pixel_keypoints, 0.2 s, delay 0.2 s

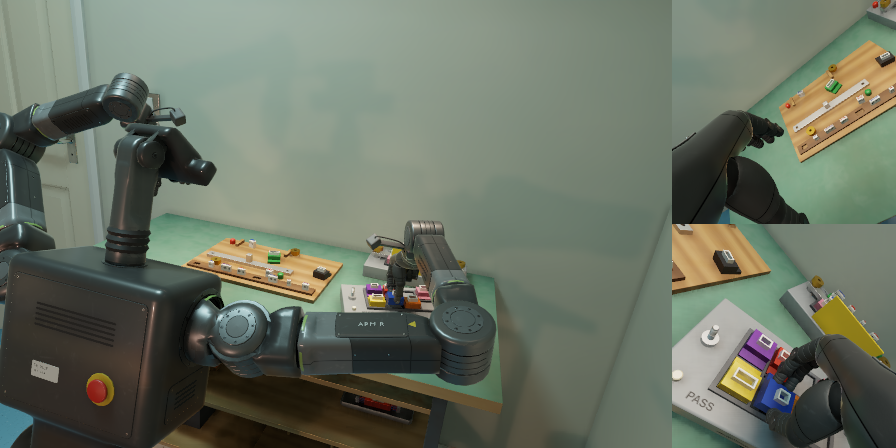R 146 171 1103, -9 94 34, -5 -35 94, 24, tips 14 27 124, 24 66 125, 6 66 125, -10 43 56, -22 42 51. L -375 -88 1020, -9 94 34, -29 30 -91, 96, tips 15 12 123, 21 -106 124, 4 -106 125, -13 -107 122, -28 -104 102. Base. Camera 598, 9 -94 -34

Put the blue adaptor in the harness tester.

R565542505559613511557604499t501507498i500497499m500497499r500500500l500500500 L333361500318449500350432500 B500500500
